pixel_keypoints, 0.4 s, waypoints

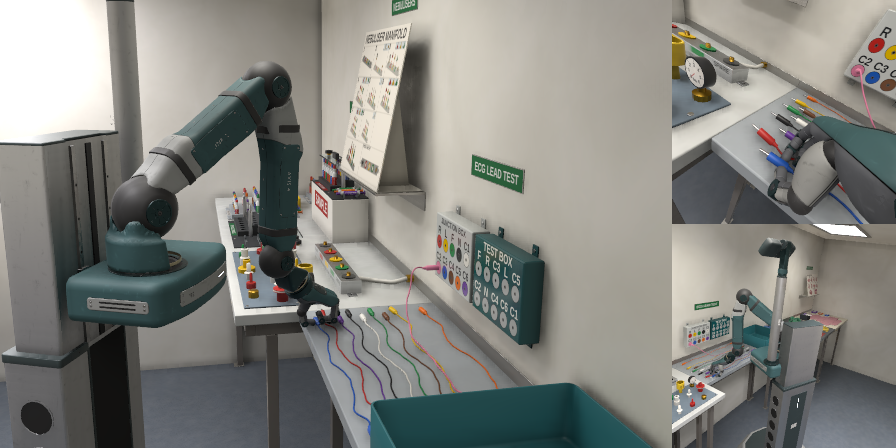R -42 237 1589, -10 86 50, 95 -7 32, 2, tips 18 34 106, 19 58 108, 7 43 74. Base. Camera 575, 0 -98 -22

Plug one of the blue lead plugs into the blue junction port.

R486589500478652501484651499t500506497i501493496m500500497
